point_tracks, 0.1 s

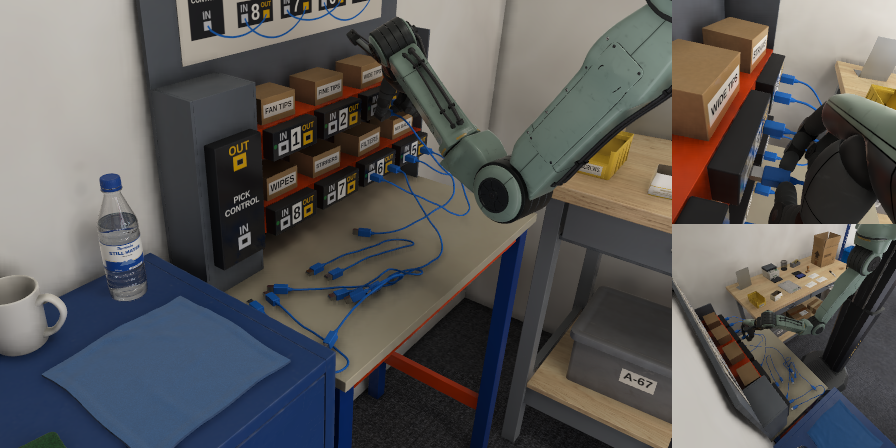R 116 -233 1381, -28 64 72, 73 -34 59, 2, tips 19 40 128, 26 69 131, 8 54 76, -14 52 67. Base. Camera 714, 2 -88 -48
0: (408.3, 70.7, 1.294)
1: (384.8, 116.8, 1.374)
2: (391.9, 114.3, 1.387)
3: (0.019, 0.040, 0.128)
4: (0.026, 0.069, 0.131)
5: (0.008, 0.054, 0.076)
6: (-0.014, 0.052, 0.067)
base: (0.000, 0.000, 0.000)

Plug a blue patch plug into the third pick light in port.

0: (406.0, 70.2, 1.298)
1: (383.2, 116.2, 1.379)
2: (389.5, 114.0, 1.390)
3: (0.021, 0.048, 0.125)
4: (0.027, 0.060, 0.125)
